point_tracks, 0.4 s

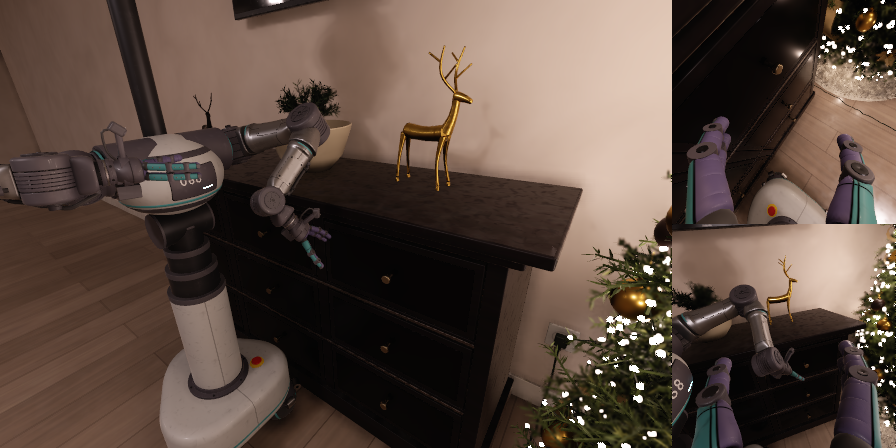R -244 -96 537, 79 -22 58, 62 33 -71, 83, tips 0 -50 96, 8 49 97, -8 49 97. L -30 61 780, 68 63 38, -11 59 -80, 83, tips 0 50 96, 8 -49 96, -8 -49 97. Camera 1120, -4 -91 -40
0: (93.4, 172.9, 0.467)
1: (174.6, 157.1, 0.574)
2: (193.4, 170.3, 0.500)
3: (0.000, -0.050, 0.096)
4: (0.008, 0.049, 0.097)
5: (-0.008, 0.049, 0.097)
10: (284.2, 216.2, 0.735)
11: (318.8, 264.3, 0.739)
12: (324.9, 235.3, 0.821)
13: (0.000, 0.050, 0.096)
14: (0.008, -0.049, 0.096)
15: (-0.008, -0.049, 0.097)

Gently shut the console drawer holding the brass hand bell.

done
